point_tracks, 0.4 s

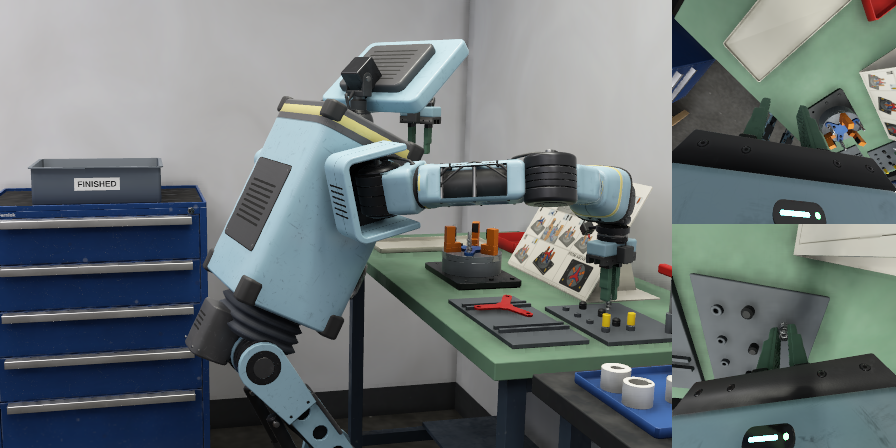R 592 153 1800, -1 99 17, 82 -9 57, 12. L 238 -214 2373, -1 99 17, 78 12 -62, 38. Base. Camera 487, 1 -99 -17
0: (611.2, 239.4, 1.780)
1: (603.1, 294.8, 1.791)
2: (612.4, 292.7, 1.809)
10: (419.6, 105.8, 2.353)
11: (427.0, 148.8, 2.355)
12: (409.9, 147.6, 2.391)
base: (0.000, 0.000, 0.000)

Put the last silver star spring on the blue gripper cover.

0: (612.8, 217.2, 1.772)
1: (605.4, 272.8, 1.784)
2: (613.1, 271.3, 1.800)
